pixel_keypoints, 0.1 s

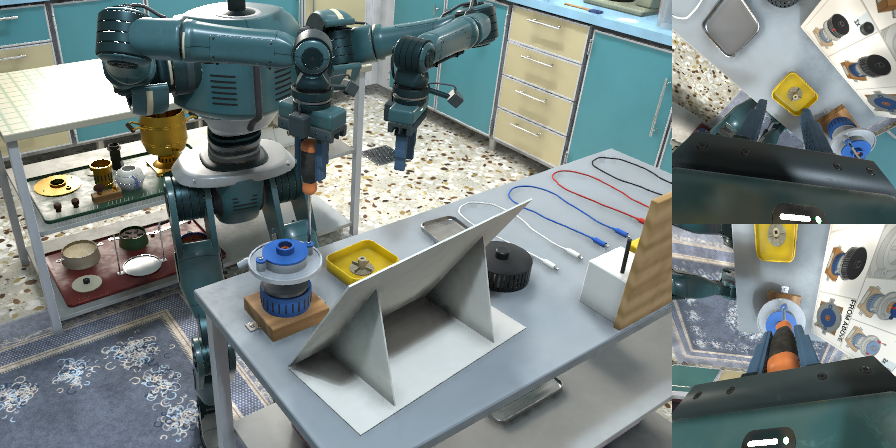R -43 -94 1175, -3 86 51, 82 31 -48, 29. L 135 -129 1329, -3 86 51, -38 46 -80, 47. Base. Camera 822, 2 -86 -51

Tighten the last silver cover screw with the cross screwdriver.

R473321500469417491479418509 L572315500 B500500500
